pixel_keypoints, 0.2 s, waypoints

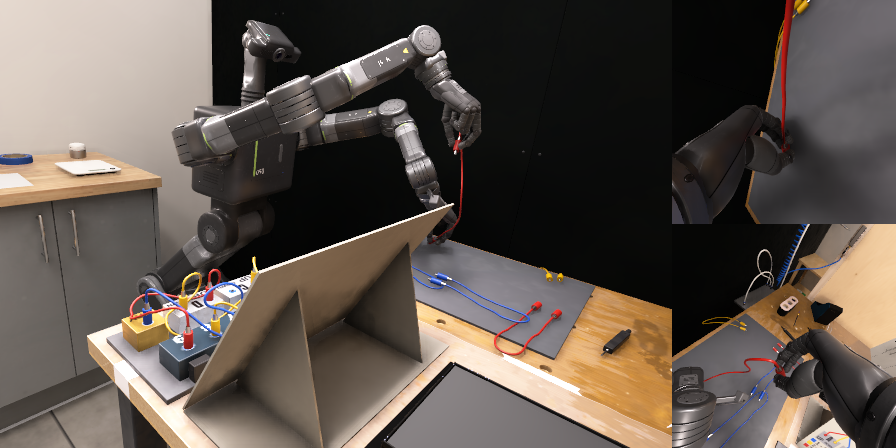R 279 -188 927, 0 89 45, 87 22 -44, 7, tips 15 35 124, 24 57 125, 6 58 124, -10 43 56, -22 42 51. L 290 45 1192, -21 82 54, -97 -13 -18, 7, tips 16 -35 124, 23 -57 125, 6 -58 126, -9 -41 57, -21 -41 52. Base. Camera 1292, 8 -95 -32

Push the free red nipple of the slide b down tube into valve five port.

R615299502604380496613381500t501512496i498493497m499495497r500500500l501500500 L610446488593499489599500487t498493498i500502499m500506497r499499499l500499499 B500500500
